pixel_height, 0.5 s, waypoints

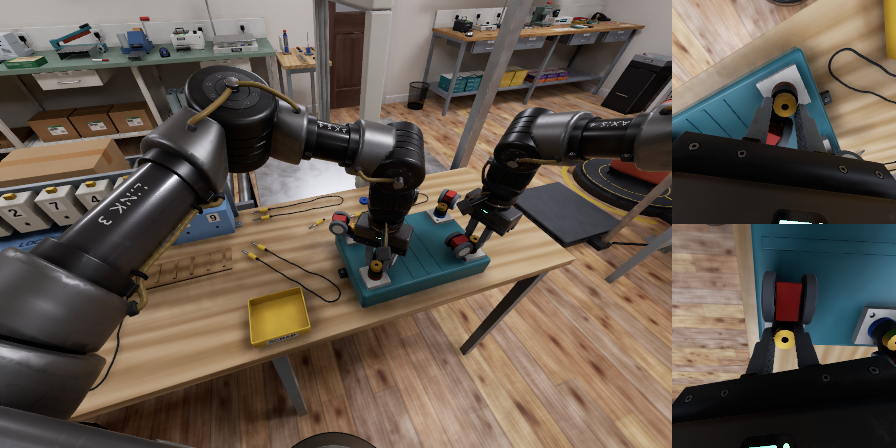R 347 491 443, 0 100 0, -54 0 84, 24. L 96 490 371, 0 100 0, -92 0 38, 29. Base. Camera 602, 0 70 71, 100 0 0

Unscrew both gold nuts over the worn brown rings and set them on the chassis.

R473238112500492500515 L376261113500492500503 B500500500
